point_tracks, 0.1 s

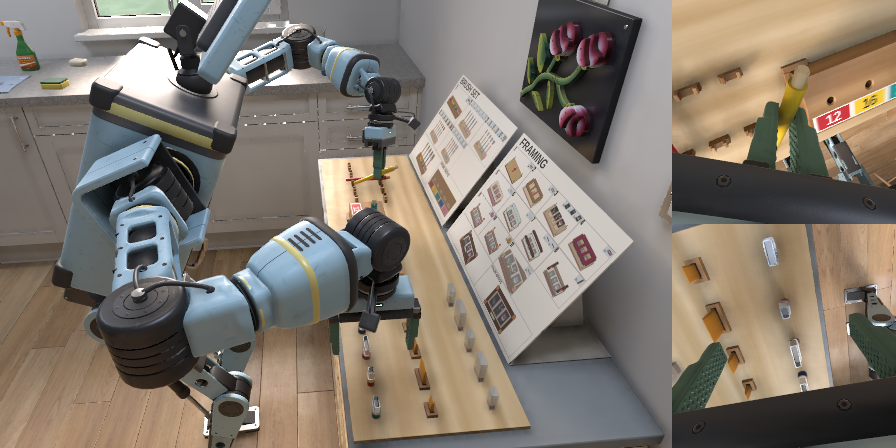R 60 193 795, 2 83 56, -100 6 -5, 110. L 112 -133 1281, -2 96 26, -41 23 -88, 12. Base. Camera 1559, -2 -83 -55
0: (373.9, 286.2, 0.728)
1: (411.6, 339.1, 0.798)
2: (332.1, 344.7, 0.792)
10: (380.1, 125.7, 1.250)
11: (375.8, 173.2, 1.267)
12: (379.9, 171.5, 1.295)
base: (0.000, 0.000, 0.000)

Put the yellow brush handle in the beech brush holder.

0: (373.8, 286.2, 0.728)
1: (411.5, 339.2, 0.799)
2: (332.0, 344.7, 0.792)
10: (374.9, 124.2, 1.240)
11: (375.4, 171.9, 1.247)
12: (379.4, 171.5, 1.263)
